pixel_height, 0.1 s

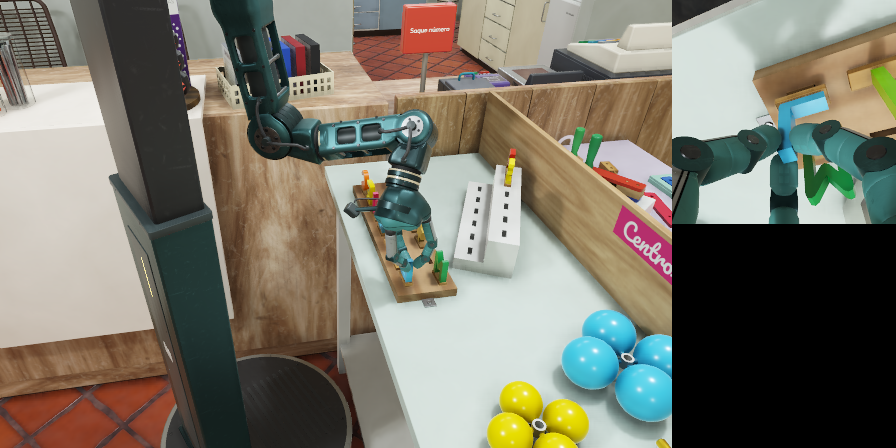R 135 593 743, 18 98 -6, 64 -8 76, 8, tips 0 -11 152, 11 6 152, -12 7 152. Base. Camera 677, 0 56 83, 100 1 0

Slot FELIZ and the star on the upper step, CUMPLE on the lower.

R411248112499504492492t500510495i488492493m510494494 B500500500
